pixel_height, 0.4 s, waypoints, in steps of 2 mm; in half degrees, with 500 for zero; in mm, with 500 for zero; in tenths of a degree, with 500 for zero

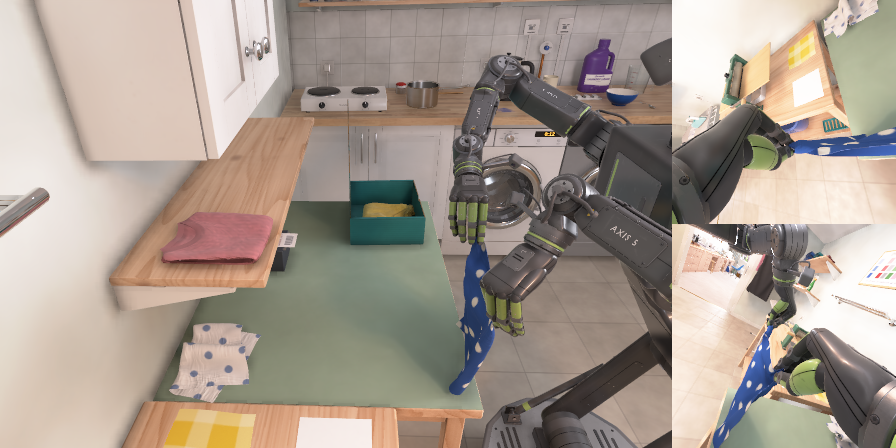R 280 507 786, -3 86 -51, -22 -50 -84, 0, tips 15 40 124, 21 51 126, 4 48 125, -13 46 122, -28 49 109. L 264 523 555, 10 99 -13, 94 -5 34, 0, tips 16 -43 124, 22 -53 127, 5 -43 124, -12 -47 122, -28 -49 110. Base. Camera 1625, -1 51 86, 100 3 0

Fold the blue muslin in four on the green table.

R500245561499500500500t506539478i498476488m501491495r500500500l500500500 L534334552495493498500t504463479i497526488m500507495r500500500l500499500 B500500500
